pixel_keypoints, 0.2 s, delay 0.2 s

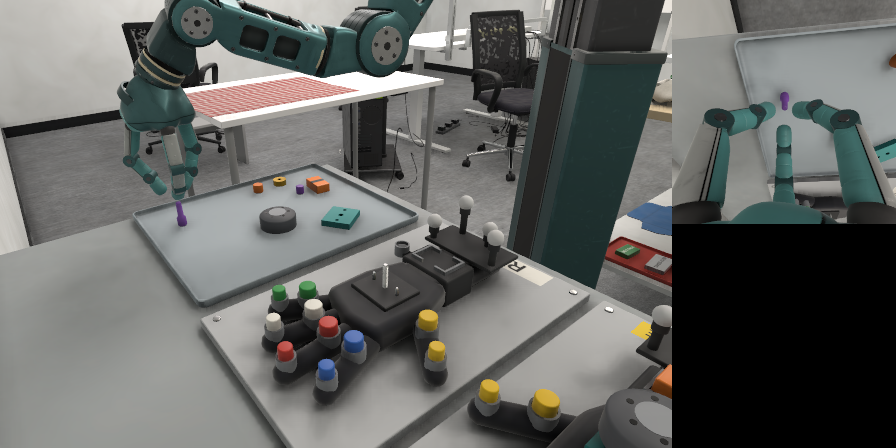R -244 -59 677, 3 88 47, 100 -4 1, 23, tips 0 -20 152, 17 10 152, -17 10 153. Base. Camera 332, -3 -88 -47

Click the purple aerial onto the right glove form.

R327358522331472521355471521t500500500i500500500m500500500 B500500500
